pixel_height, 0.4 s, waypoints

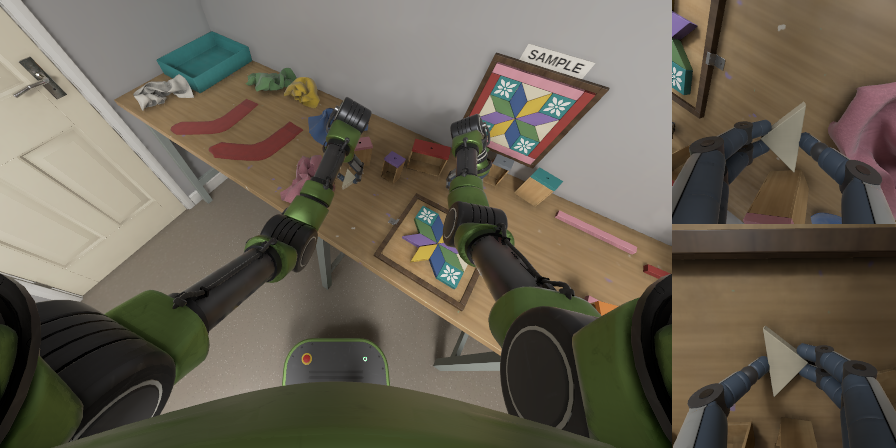R 438 730 562, 0 100 -1, -86 0 51, 28, tips 0 -23 145, 12 22 147, -12 22 146. L 42 652 550, 31 95 -4, -92 30 23, 28, tips 0 23 145, 12 -22 146, -12 -22 147. Base. Head 0 60. Camera 747, 0 87 50, 100 0 0

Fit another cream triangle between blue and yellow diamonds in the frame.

R458188016500500500485t500509497i500491498m500491498 L351178097502503499485t500492498i500507498m500508498 B500500500 E501500
